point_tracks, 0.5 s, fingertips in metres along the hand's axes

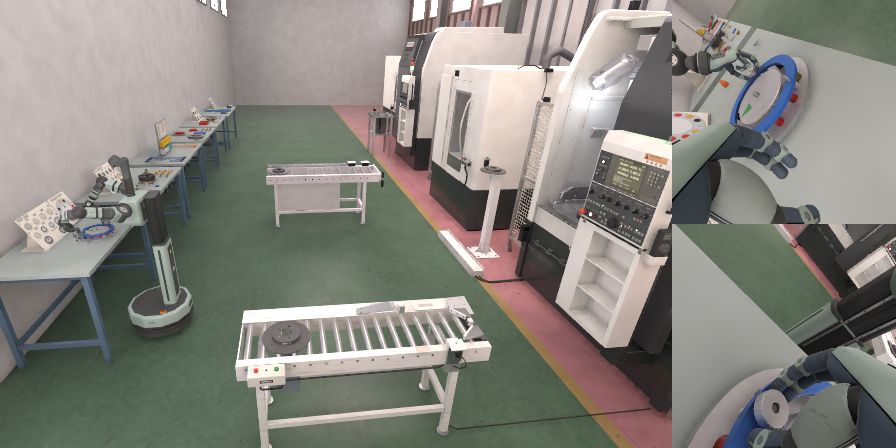R -2012 -12 3383, -1 91 41, 100 4 -6, 34, tips 12 16 104, 20 62 105, 5 63 105, -8 34 55. L -1969 113 2955, -1 91 41, 13 41 -90, 35, tips 12 -16 104, 20 -63 105, 5 -63 105, -8 -34 55. Base. Camera 2307, 1 -91 -41
0: (101.7, 208.9, 3.333)
1: (102.0, 221.5, 3.384)
2: (108.0, 221.8, 3.381)
3 thumb: (0.012, 0.016, 0.104)
4 index: (0.020, 0.062, 0.105)
5 middle: (0.005, 0.063, 0.105)
6 ring: (-0.008, 0.034, 0.055)
10: (73.1, 223.4, 2.905)
11: (75.5, 239.3, 2.930)
12: (79.0, 236.2, 2.979)
13 thumb: (0.012, -0.016, 0.104)
14 index: (0.020, -0.063, 0.105)
15 middle: (0.005, -0.063, 0.105)
16 ring: (-0.008, -0.034, 0.055)
base: (0.000, 0.000, 0.000)

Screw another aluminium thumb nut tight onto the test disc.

0: (101.7, 209.0, 3.333)
1: (101.6, 221.9, 3.377)
2: (108.3, 221.5, 3.387)
5 middle: (0.005, 0.064, 0.105)
6 ring: (-0.008, 0.033, 0.056)
10: (73.1, 223.4, 2.905)
11: (75.6, 239.3, 2.930)
12: (79.0, 236.1, 2.979)
13 thumb: (0.012, -0.015, 0.104)
16 ring: (-0.008, -0.034, 0.056)
